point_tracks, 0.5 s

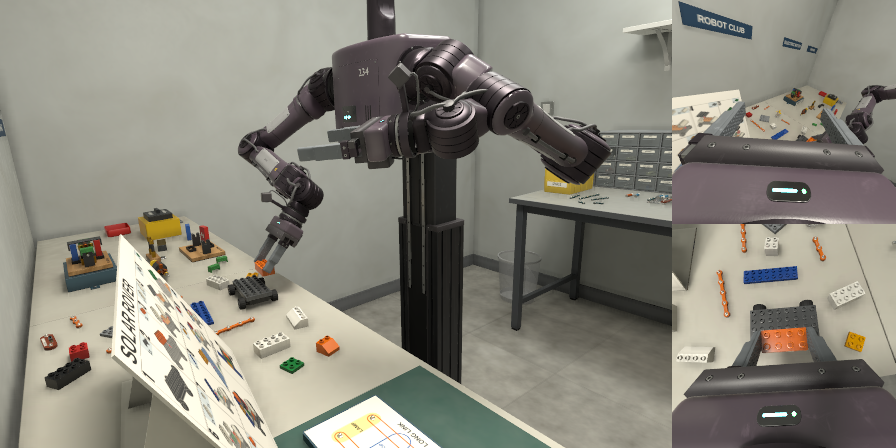R -182 99 1066, -52 85 -9, -47 -19 86, 62. L -23 -130 690, -92 2 40, 36 -40 84, 110. Base. Camera 1233, -6 -97 -25
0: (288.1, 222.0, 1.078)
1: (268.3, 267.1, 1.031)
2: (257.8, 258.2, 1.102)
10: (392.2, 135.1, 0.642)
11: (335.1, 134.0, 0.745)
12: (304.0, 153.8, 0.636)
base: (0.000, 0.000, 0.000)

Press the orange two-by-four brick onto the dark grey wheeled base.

0: (288.4, 223.9, 1.080)
1: (268.1, 268.5, 1.038)
2: (258.9, 260.6, 1.100)
10: (391.9, 135.0, 0.642)
11: (334.9, 134.0, 0.746)
12: (303.8, 153.5, 0.636)
